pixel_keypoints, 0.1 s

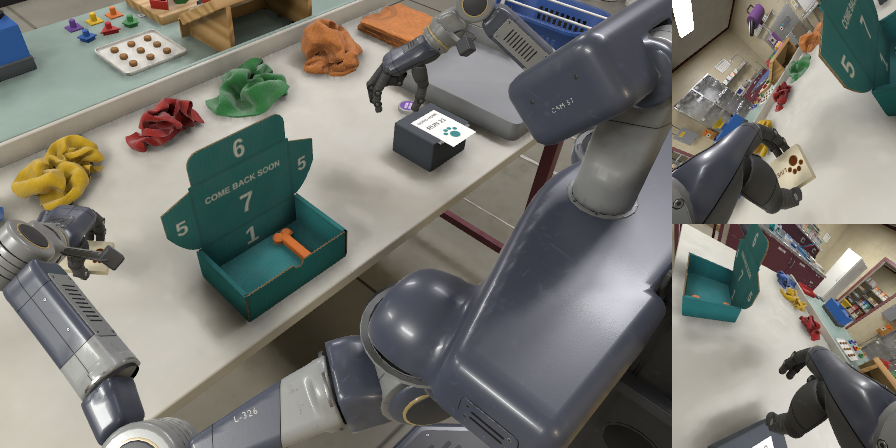R 121 -237 1124, -6 73 69, -100 -4 -5, 58, tips 15 11 124, 24 83 126, 7 83 125, -10 40 66, -21 39 60. L -399 48 916, -15 51 85, -3 86 -52, 50, tips 15 -12 124, 24 -77 125, 7 -77 126, -10 -42 56, -22 -42 51. Base. Camera 1555, 0 -72 -69

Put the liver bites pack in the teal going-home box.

R569227548583310543542305548t500497500i500503500m500503500l500500500 L233493451246558474261511459t501486499i499507500m500507499r500498499l500500500 B500500500
